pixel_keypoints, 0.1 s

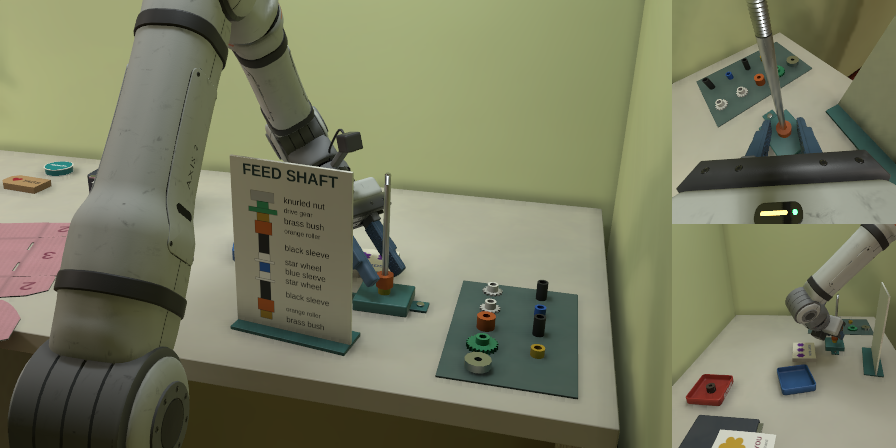R 60 59 998, 50 81 -29, -76 25 -60, 36. Camera 483, 0 -92 -38

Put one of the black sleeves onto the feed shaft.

R492449509
